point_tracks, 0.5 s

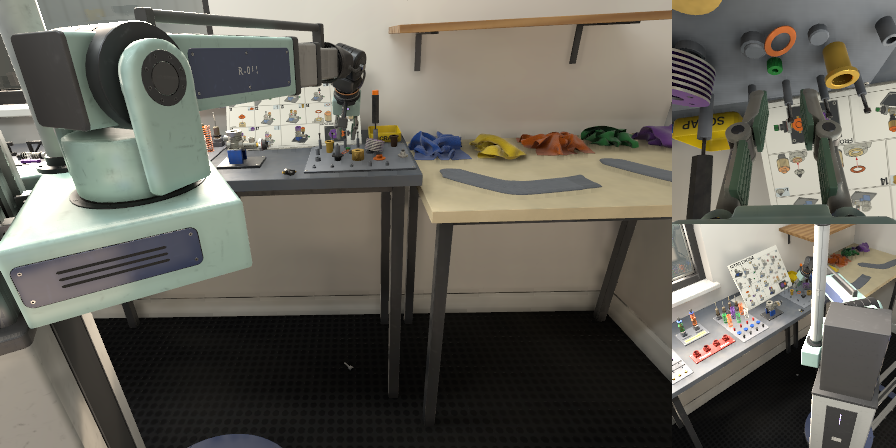R 29 -261 1110, 1 55 83, -100 -7 6, 27. Base. Camera 1161, -5 -90 -44
0: (345.8, 98.0, 1.010)
1: (353.4, 132.7, 1.109)
2: (337.1, 131.8, 1.112)
base: (0.000, 0.000, 0.000)

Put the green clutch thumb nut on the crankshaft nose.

0: (345.1, 106.1, 1.023)
1: (354.7, 138.3, 1.123)
2: (338.6, 139.0, 1.125)
